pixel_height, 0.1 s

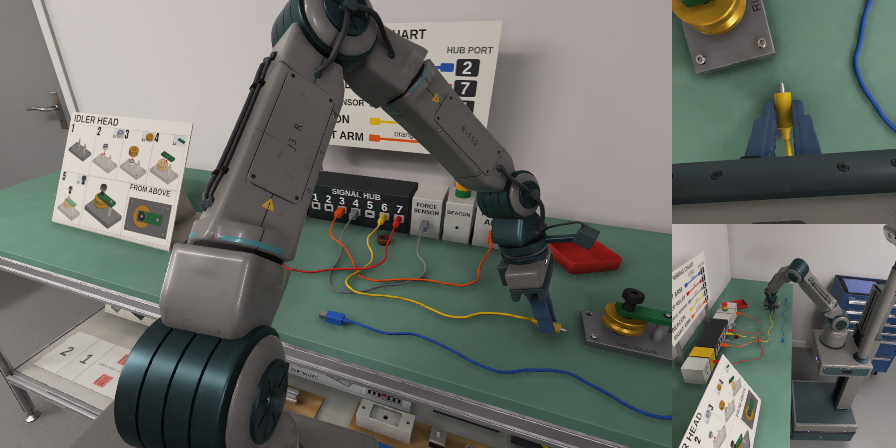R 332 441 493, 36 91 -22, -53 1 -85, 13. Base. Camera 468, -1 46 89, 100 2 0

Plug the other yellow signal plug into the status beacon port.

R547306053500494500487 B500500500
